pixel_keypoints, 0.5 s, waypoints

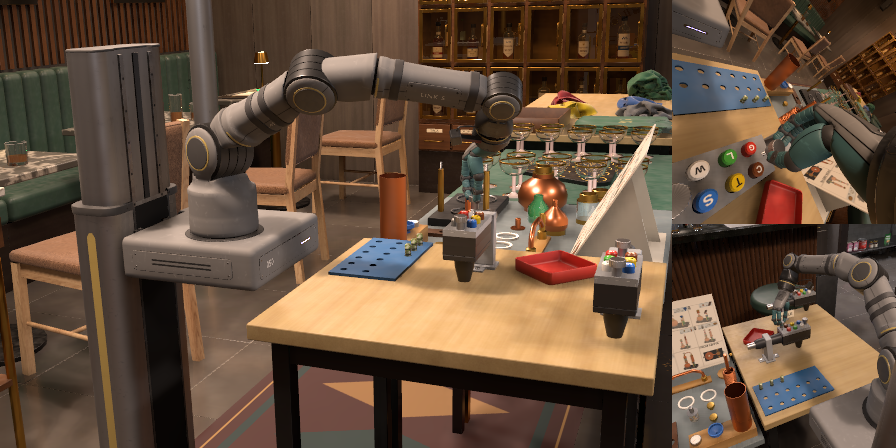R 251 -53 1513, 3 97 26, -13 -25 96, 16, tips 13 24 105, 20 52 105, 6 53 105. Base. Camera 488, -3 -97 -25

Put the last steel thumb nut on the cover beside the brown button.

R636365501637464505633461496t500508498i499497499m500496498
